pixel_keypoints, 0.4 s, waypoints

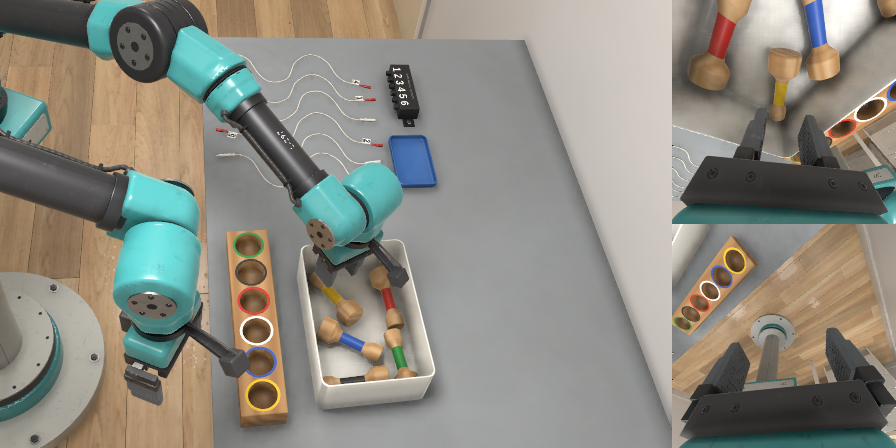R -208 163 991, -12 59 80, -33 73 -59, 94. L 2 74 1324, -24 61 76, -78 35 -52, 40. Camera 1980, 12 -59 -80

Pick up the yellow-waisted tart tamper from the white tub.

R326623500 L513542546482613543508591543
